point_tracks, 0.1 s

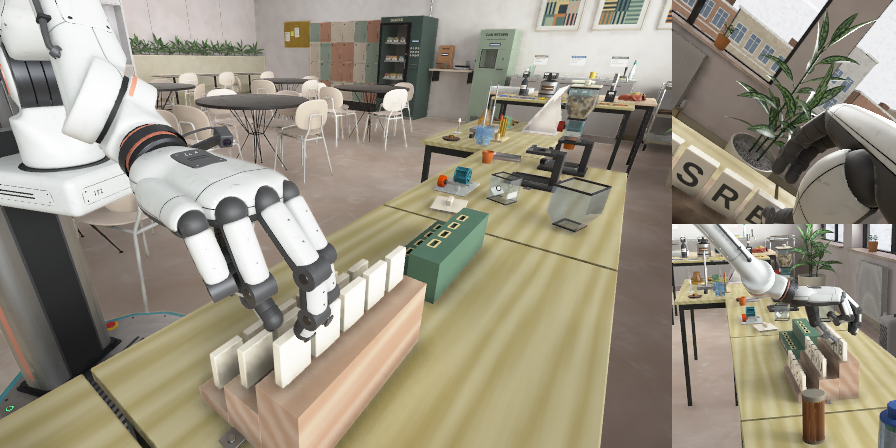R -45 86 349, 34 93 14, 72 -16 -67, 40, tips 21 36 176, 33 97 178, 9 97 178, -14 57 94, -30 56 84. Base. Camera 418, 2 -90 -43
0: (241.3, 195.2, 0.332)
1: (269.7, 311.0, 0.370)
2: (309.0, 311.1, 0.329)
3: (0.021, 0.036, 0.176)
4: (0.033, 0.097, 0.178)
5: (0.009, 0.097, 0.178)
6: (-0.014, 0.057, 0.094)
7: (-0.030, 0.056, 0.084)
base: (0.000, 0.000, 0.000)

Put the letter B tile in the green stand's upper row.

0: (243.0, 201.9, 0.336)
1: (271.8, 316.5, 0.372)
2: (310.8, 316.6, 0.331)
3: (0.022, 0.036, 0.176)
4: (0.033, 0.098, 0.178)
